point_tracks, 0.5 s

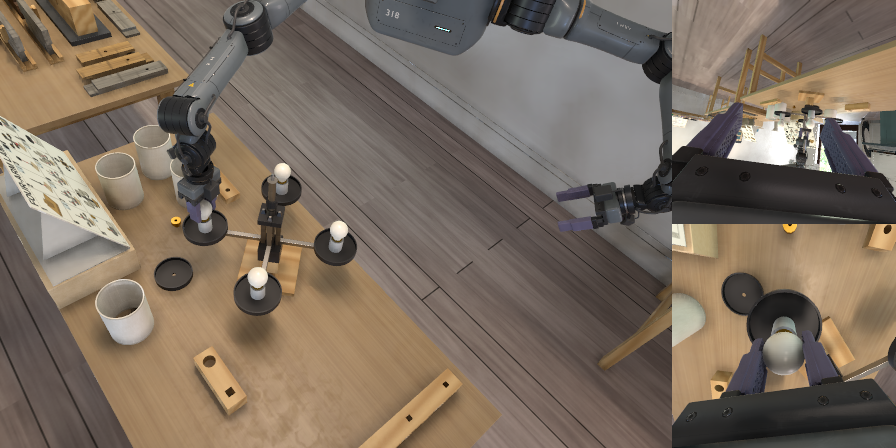R -328 -34 1174, -14 62 77, 50 -63 59, 43. L 571 -33 1198, -83 17 53, -26 73 -63, 94. Base. Camera 1145, 12 -62 -77
0: (197.8, 175.2, 1.081)
1: (193.3, 217.0, 1.156)
2: (210.4, 201.4, 1.193)
10: (616.6, 200.5, 1.134)
11: (563.0, 226.5, 1.162)
12: (561.1, 194.1, 1.234)
base: (0.000, 0.000, 0.000)

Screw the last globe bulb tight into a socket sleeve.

0: (197.3, 175.3, 1.081)
1: (189.1, 208.0, 1.171)
2: (214.2, 210.2, 1.177)
10: (616.7, 200.5, 1.134)
11: (563.1, 226.5, 1.162)
12: (561.1, 194.1, 1.234)
